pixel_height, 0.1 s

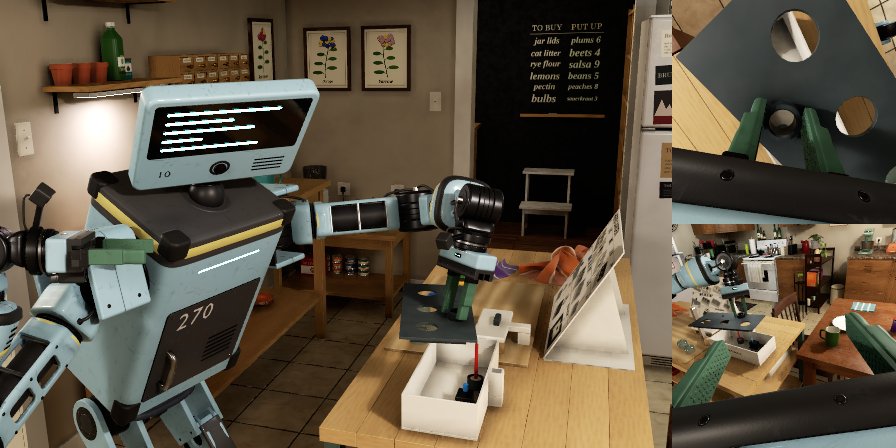R -290 287 1001, 99 7 15, 16 -15 -98, 110. L 217 499 1285, -23 96 -13, -50 0 87, 33. Base. Camera 703, -1 24 97, 100 2 0

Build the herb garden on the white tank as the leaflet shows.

R140250416 L453327167500516500467 B500500500
